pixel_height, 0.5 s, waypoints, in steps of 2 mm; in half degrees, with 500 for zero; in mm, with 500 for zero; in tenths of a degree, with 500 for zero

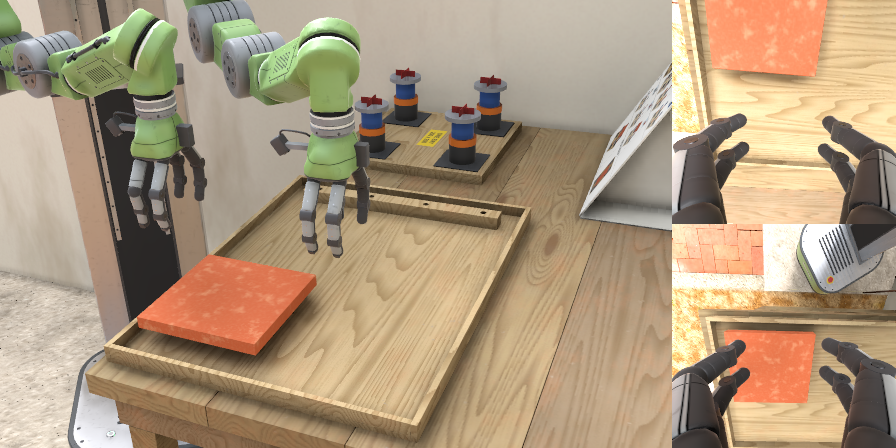R -278 540 1136, 0 100 1, 36 -1 93, 84, tips 18 -50 147, 18 50 146, -18 50 147, -18 -50 147. L -24 542 1037, 0 100 0, 36 0 93, 84, tips 18 50 147, 18 -50 147, -18 -50 147, -18 50 147. Base. Camera 1515, -2 46 89, 100 5 0

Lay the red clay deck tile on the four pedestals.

R172204488500500500501t500499500i500500500m500500500r500500500 L338227487500500500501t500500500i500500500m500500500r500500500 B501496468
